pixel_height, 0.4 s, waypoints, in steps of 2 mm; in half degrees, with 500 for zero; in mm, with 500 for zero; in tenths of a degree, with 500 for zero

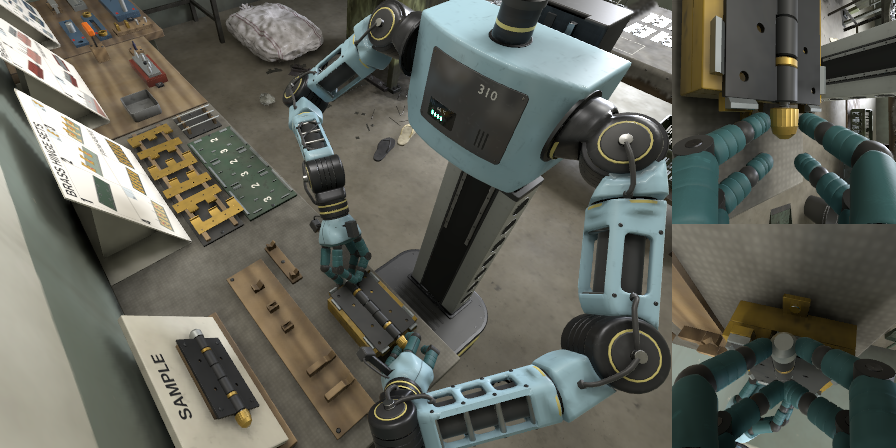R 34 684 395, 23 74 -63, 75 27 60, 15, tips 18 -15 130, 19 15 130, -19 5 126, -19 -5 126. L 145 701 248, 28 64 72, 55 -72 43, 19, tips 18 18 131, 19 -18 131, -19 -17 131, -19 17 131. Base. Camera 1565, 1 79 62, 100 -1 0

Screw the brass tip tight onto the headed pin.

R348278440515500480486t500522489i499466479m500480487r500521486 L410350432471500537481t500484493i500526487m500524488r500475488 B500500500
